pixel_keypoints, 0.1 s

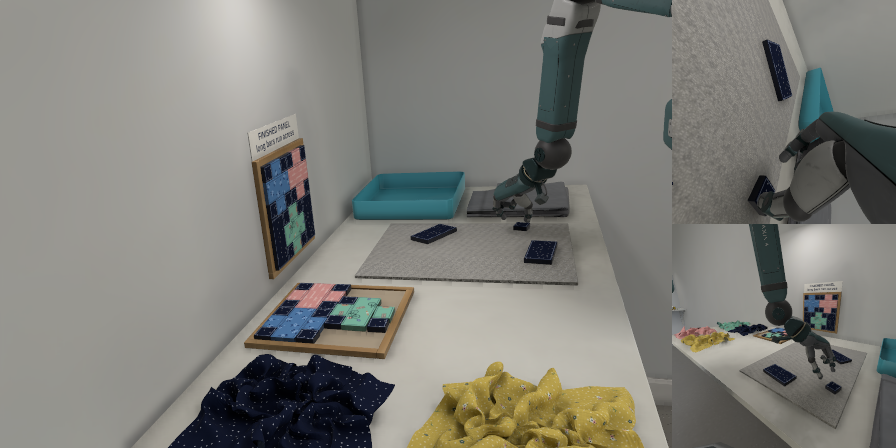R 450 -18 1439, 36 68 64, -81 -12 58, 28, tips 15 17 124, 15 76 126, 6 44 74. Base. Camera 518, -10 -95 -30

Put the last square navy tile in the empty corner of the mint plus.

R672435513689486514674484511t500500500i500500500m500500500 B500500500
